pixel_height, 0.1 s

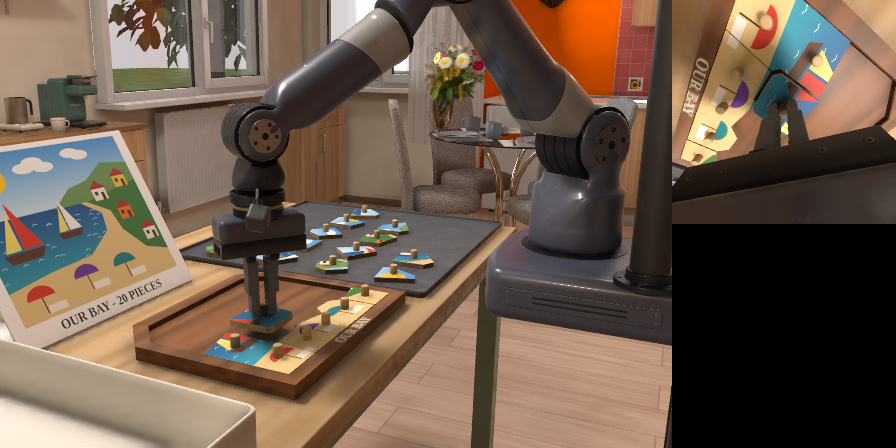R -96 320 844, 1 100 1, -92 2 -40, 11. Base. Camera 376, 0 24 97, 100 0 0

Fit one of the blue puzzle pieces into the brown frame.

R262307051499500501489 B500500500
